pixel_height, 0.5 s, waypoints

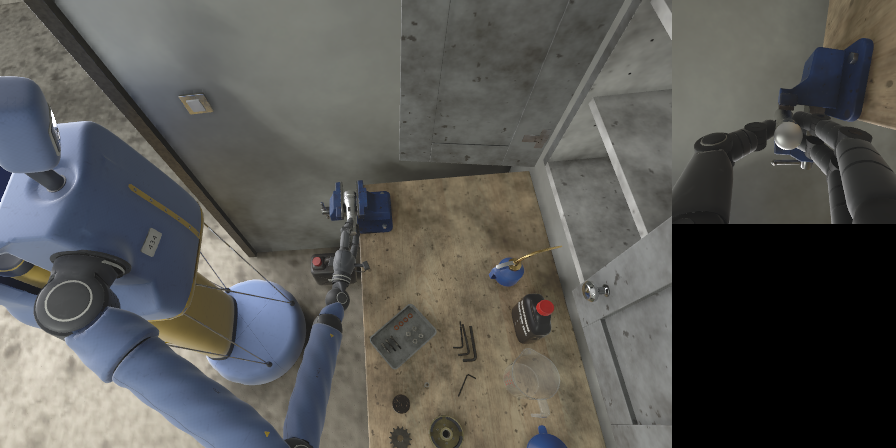R -110 1224 602, 17 4 98, 5 100 -5, 16, tips 0 -20 175, 15 20 177, -15 19 177. Camera 1341, -12 89 45, 99 13 0

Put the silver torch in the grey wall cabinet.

R359224279515524521485t500526488i500479491m500477490
